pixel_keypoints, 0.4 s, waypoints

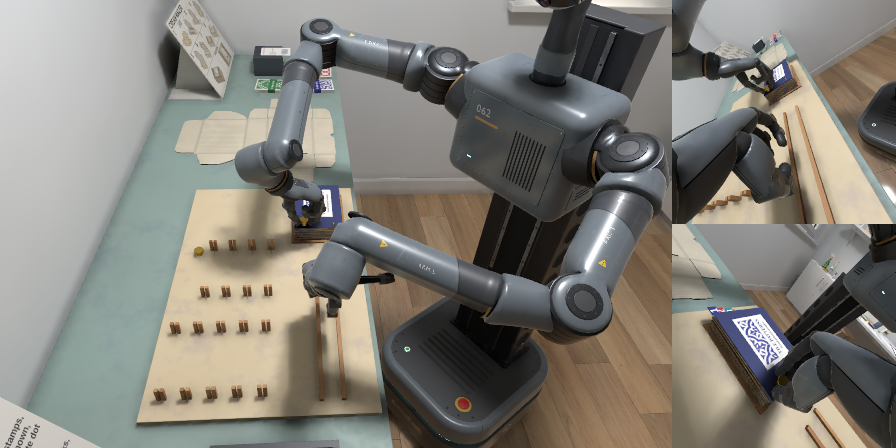R -77 -13 1152, -3 76 65, 90 -26 35, 13, tips 17 32 123, 25 61 124, 6 61 124, -13 40 62. L -16 150 955, -2 75 66, 28 64 -72, 12, tips 17 -26 107, 26 -67 109, 6 -44 74, -13 -40 67. Base. Camera 814, 3 -76 -65

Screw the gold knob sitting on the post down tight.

R466427502463488509471491494t501508498i500495499m500494498r500501496 L491549500t500501500i500500500m500500500r500500500 B500500500
